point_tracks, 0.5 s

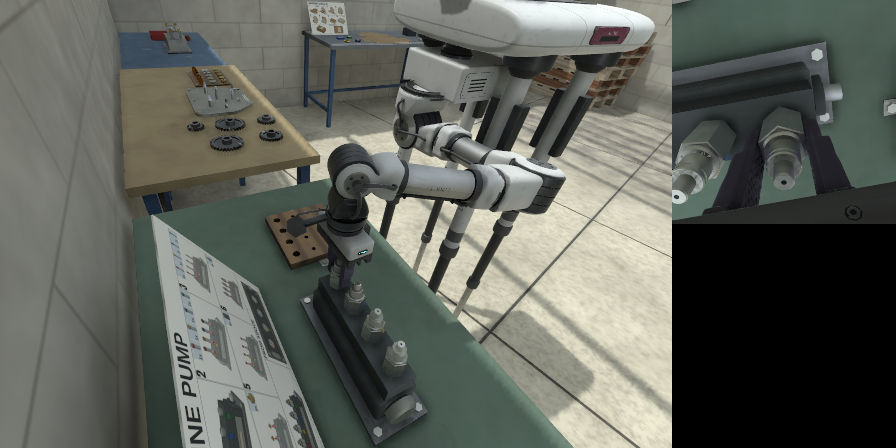R 6 94 607, -8 77 64, -50 -58 64, 32. Base. Camera 596, 8 -77 -64
0: (344.1, 224.2, 0.531)
1: (345.1, 281.4, 0.591)
2: (331.4, 263.0, 0.624)
base: (0.000, 0.000, 0.000)

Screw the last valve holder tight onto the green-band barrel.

0: (344.2, 224.2, 0.531)
1: (346.6, 283.5, 0.587)
2: (330.1, 261.1, 0.628)
